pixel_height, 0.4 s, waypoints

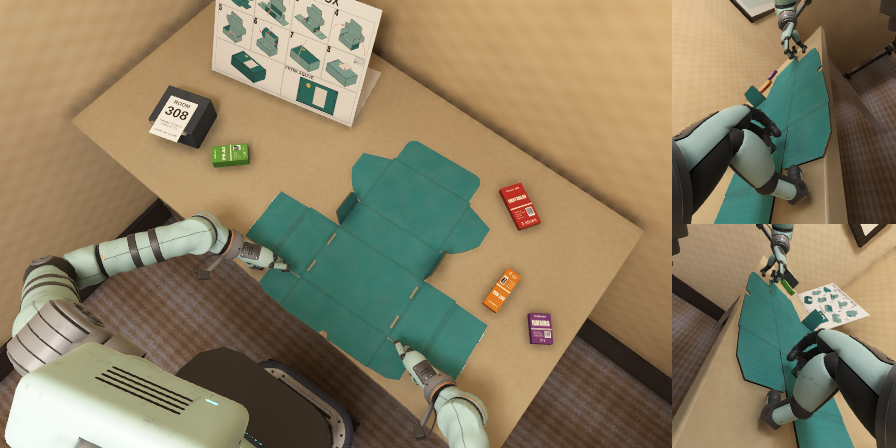R 137 1132 131, -14 96 24, -48 -28 83, 29, tips 13 11 90, 13 68 91, 5 37 63. L -154 1132 335, 27 96 -5, -95 27 17, 28, tips 13 -11 90, 13 -68 91, 5 -37 63. Base. Camera 1144, -1 93 37, 100 1 0

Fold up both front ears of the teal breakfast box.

R402359003500500500501t500499499i500500500m499500499 L275270003t500500500i500500500m499500499 B500500500
